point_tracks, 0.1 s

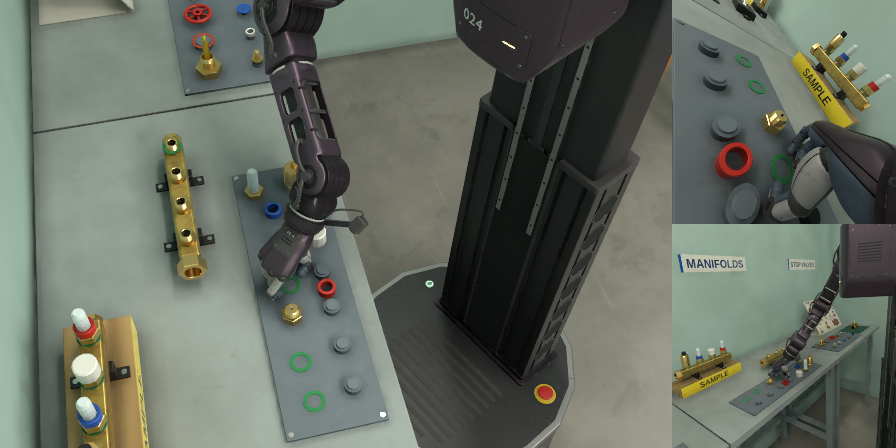R -73 100 1320, -1 59 80, -65 61 -45, 22, tips 14 15 90, 14 63 90, 5 37 62, -8 34 55, -18 33 50. Base. Camera 1123, 0 -60 -80
0: (285.8, 242.3, 1.223)
1: (297.9, 277.0, 1.330)
2: (280.0, 294.1, 1.310)
3: (0.014, 0.015, 0.090)
4: (0.014, 0.063, 0.090)
5: (0.005, 0.037, 0.062)
6: (-0.008, 0.034, 0.055)
7: (-0.018, 0.033, 0.050)
base: (0.000, 0.000, 0.000)

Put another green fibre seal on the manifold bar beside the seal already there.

0: (286.1, 242.9, 1.225)
1: (298.0, 277.6, 1.331)
2: (280.7, 294.1, 1.313)
3: (0.014, 0.017, 0.091)
4: (0.014, 0.061, 0.092)
7: (-0.017, 0.033, 0.050)
